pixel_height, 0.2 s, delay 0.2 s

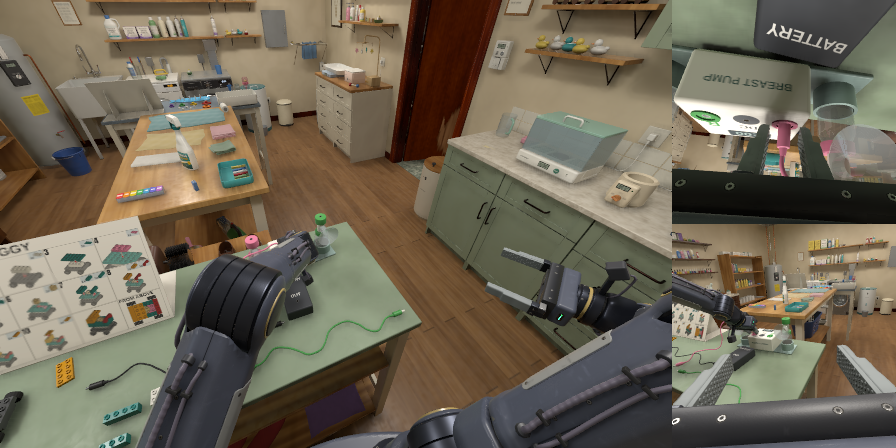R 342 422 361, -77 7 63, 63 -2 77, 110. L -171 596 580, -39 69 61, -84 0 -54, 30. Base. Camera 691, 0 64 77, 100 0 0

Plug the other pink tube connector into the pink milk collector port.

R500269269500500500500 L284249138 B500500500
